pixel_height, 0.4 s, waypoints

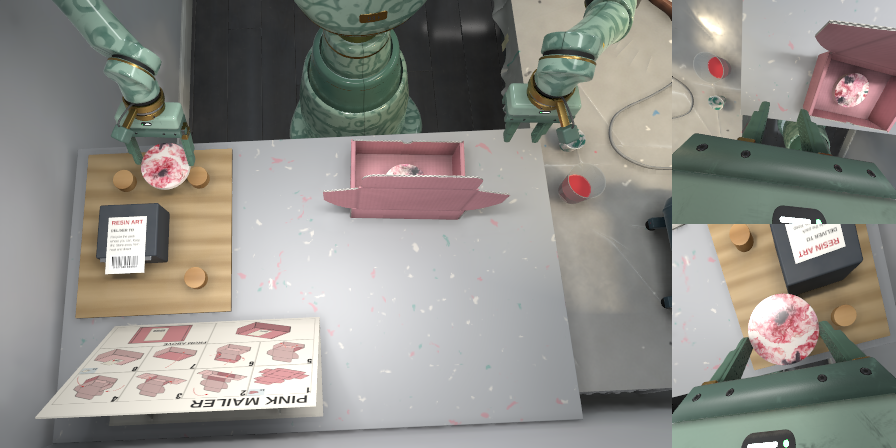R -349 956 385, -2 91 -41, -100 0 3, 94. L 330 882 398, 0 99 -13, -100 0 2, 40. Base. Camera 1086, -1 97 25, 100 1 0

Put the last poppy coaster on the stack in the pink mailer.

R240157128500500499490 L521134203 B500500500
